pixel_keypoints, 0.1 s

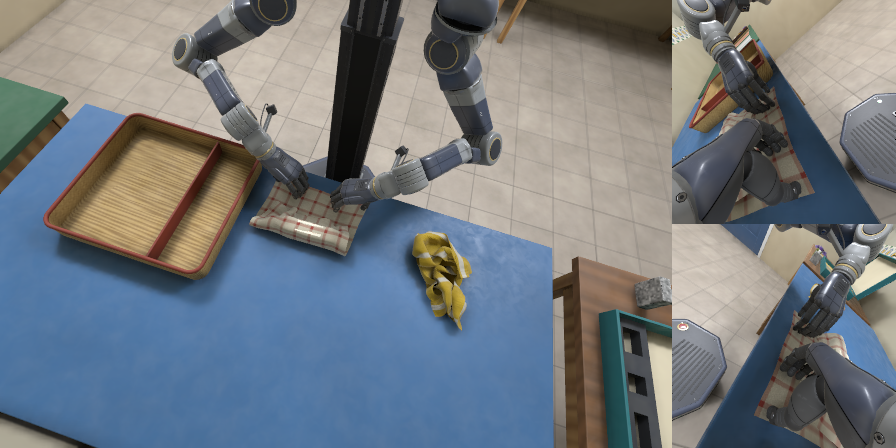R -134 -120 946, -9 44 89, 93 37 -9, 54, tips 15 12 124, 21 81 125, 4 81 125, -13 82 122, -28 84 110. L 45 -60 933, -9 44 89, 96 28 -4, 54, tips 15 -12 124, 21 -81 125, 4 -81 125, -12 -82 122, -28 -84 109. Base. Camera 817, 9 -44 -89

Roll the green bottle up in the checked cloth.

R452400502443433501463444502t500506500i500495500m500496500r500495500l501496500 L521435503525474503503465503t501495500i500505500m500505500r500505500l500505500 B500500500
